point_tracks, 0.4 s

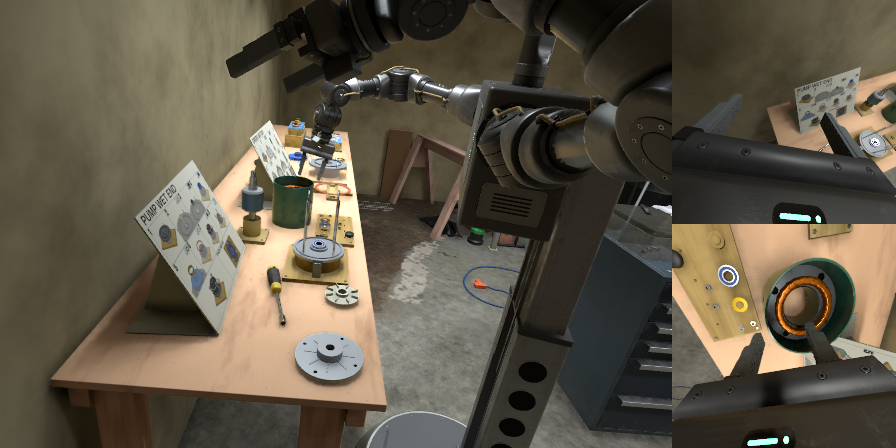R -92 -175 1431, -31 88 36, -95 -26 -17, 58. L -84 -187 513, -86 26 44, 42 -15 90, 110. Base. Camera 575, 10 -92 -39
0: (318.8, 140.3, 1.388)
1: (319.5, 176.1, 1.438)
2: (298.1, 169.9, 1.425)
10: (351.6, 29.3, 0.459)
11: (294.1, 82.4, 0.571)
12: (234.4, 63.5, 0.454)
base: (0.000, 0.000, 0.000)

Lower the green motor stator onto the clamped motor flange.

0: (317.4, 156.6, 1.406)
1: (318.0, 191.4, 1.456)
2: (296.9, 185.4, 1.442)
10: (351.4, 29.3, 0.459)
11: (293.9, 82.5, 0.571)
12: (234.2, 63.5, 0.454)
